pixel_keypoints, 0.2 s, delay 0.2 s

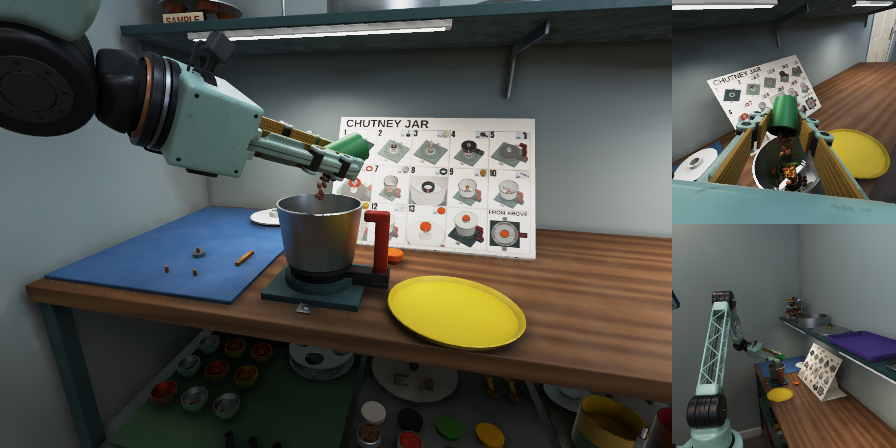R -1 -99 503, 72 9 69, 55 53 -64, 50. Camera 266, 1 -95 -30

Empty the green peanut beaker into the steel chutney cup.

R423391505484391492507414504
